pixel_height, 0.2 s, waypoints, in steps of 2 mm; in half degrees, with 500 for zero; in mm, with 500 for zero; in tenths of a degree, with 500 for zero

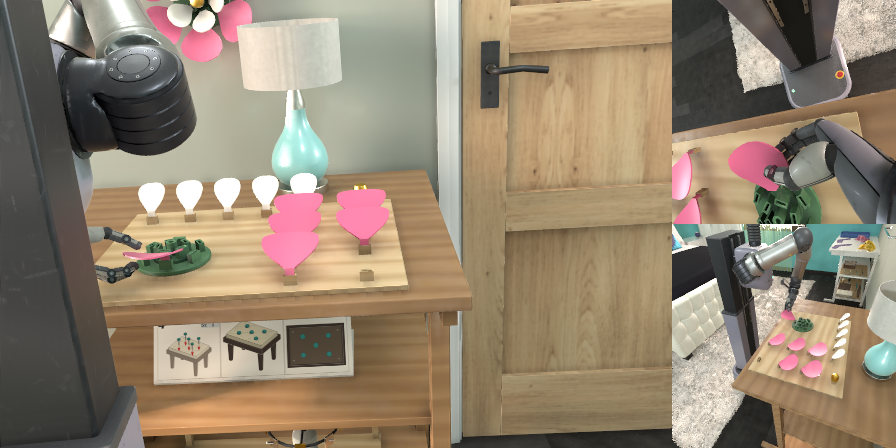R -334 372 916, 92 29 27, -17 90 -40, 18, tips 13 24 105, 17 55 105, 3 55 105, -11 55 102. Base. Camera 1237, -2 35 94, 100 7 0

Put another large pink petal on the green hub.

R118252436500500500499t500499500i501500500m500499501r500500500 B500500500
